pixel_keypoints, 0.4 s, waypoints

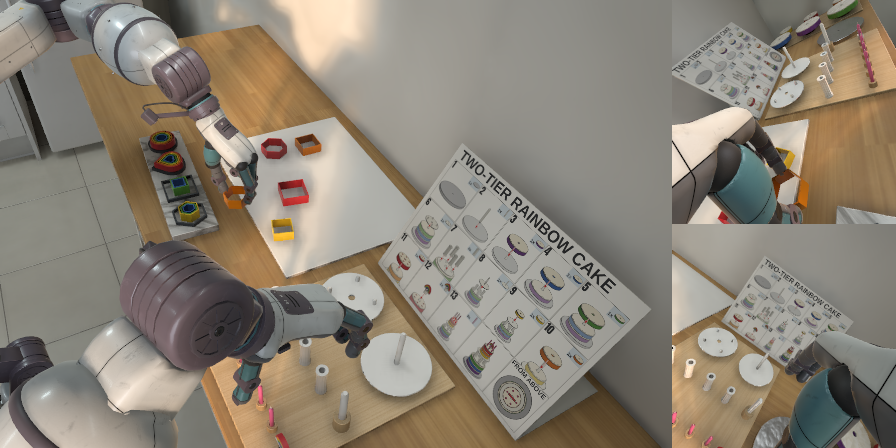R -47 168 660, -6 71 70, 84 -35 42, 119, tips 21 -14 152, 30 130 154, 6 130 155. L -207 -67 1133, -2 72 70, -87 -36 34, 25, tips 21 -26 153, 22 -88 155, 9 -55 79. Base. Camera 1711, 6 -71 -70

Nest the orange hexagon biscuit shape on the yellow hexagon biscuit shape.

R461616501408746500508669501t500500500i500500500 L347382505351449502361457505t501491499i501509498m500500500 B500500500
